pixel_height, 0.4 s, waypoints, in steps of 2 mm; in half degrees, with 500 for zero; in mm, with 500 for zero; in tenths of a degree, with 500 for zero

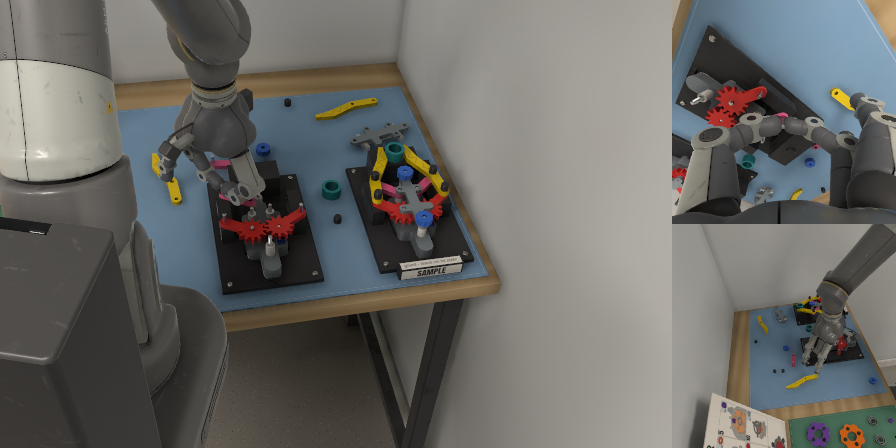R -131 785 840, 1 100 2, -76 -1 64, 0, tips 0 -14 157, 30 94 176, 0 9 159, -30 96 176. Base. Camera 1658, 4 71 70, 100 -5 0

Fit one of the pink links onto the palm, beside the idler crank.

R223196430501501497499t500506497i500500500m500489493r500500500 B500500500
